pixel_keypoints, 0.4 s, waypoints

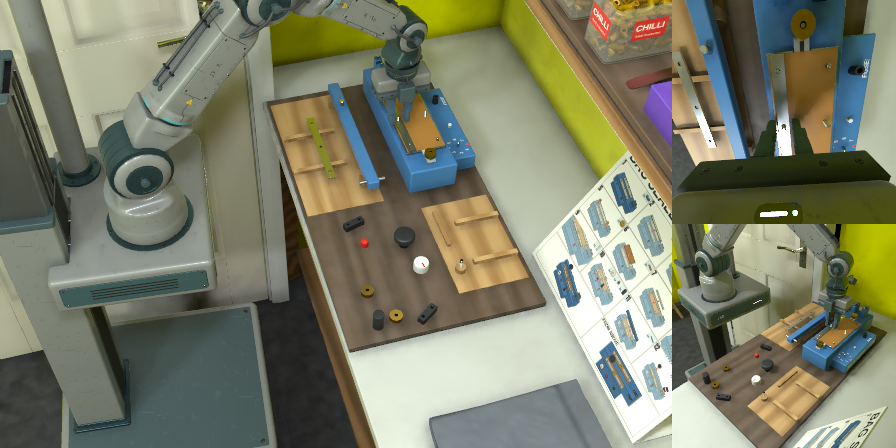R 130 -224 1881, 1 65 76, 96 -21 17, 22. Camera 1383, 0 -65 -76

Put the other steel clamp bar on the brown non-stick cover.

R545258486533329487552324487
